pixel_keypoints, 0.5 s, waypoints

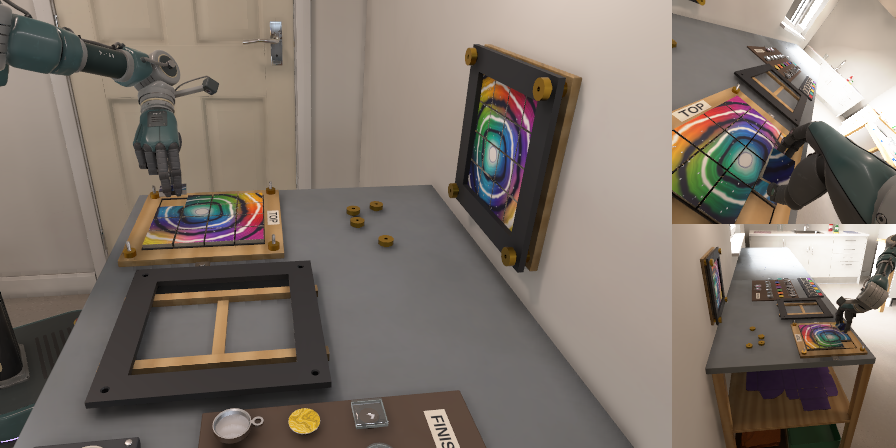R -301 -72 950, 3 94 33, 23 32 -92, 44, tips 15 15 124, 24 74 125, 6 74 125, -10 42 56, -22 42 51. Base. Camera 452, 2 -89 -46

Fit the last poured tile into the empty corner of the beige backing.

R329344500339436493337445508t501514498i499494499m500494499r500501500l500500500 B553558444
